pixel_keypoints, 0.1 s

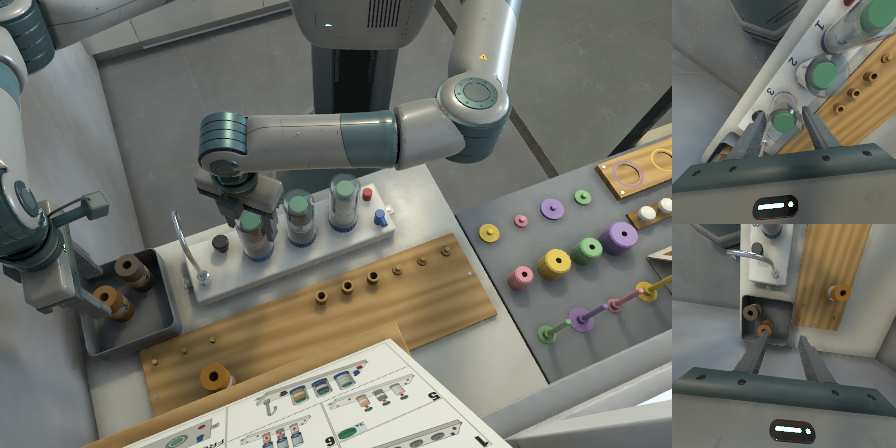R -355 99 746, -1 43 90, 37 84 -40, 55. L -151 4 914, -1 43 90, 93 33 -14, 67. Base. Camera 964, 1 -43 -90

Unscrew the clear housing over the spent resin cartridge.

R221555500 L405455500427530490406474511 B500500500
